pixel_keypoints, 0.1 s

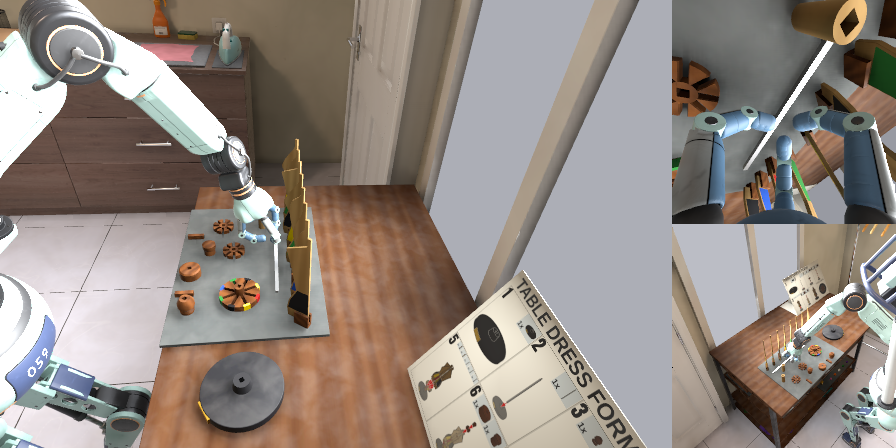R -163 36 1042, 30 72 62, 94 -32 -9, 22, tips 0 -19 132, 17 10 133, -17 10 133. Base. Camera 717, 7 -79 -61

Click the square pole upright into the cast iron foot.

R416468500427525501444517501t500500499i500500500m500500500 B500500500
